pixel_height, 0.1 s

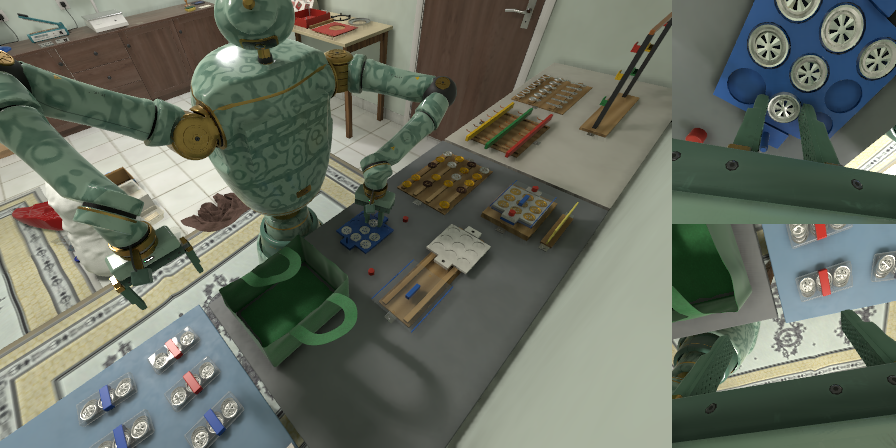R -367 525 343, 0 100 0, -73 0 -68, 110. L 80 727 689, 0 100 0, -89 0 46, 33. Base. Camera 741, -4 73 68, 100 6 0

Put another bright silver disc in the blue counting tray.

R169283215 L372220013500500500515
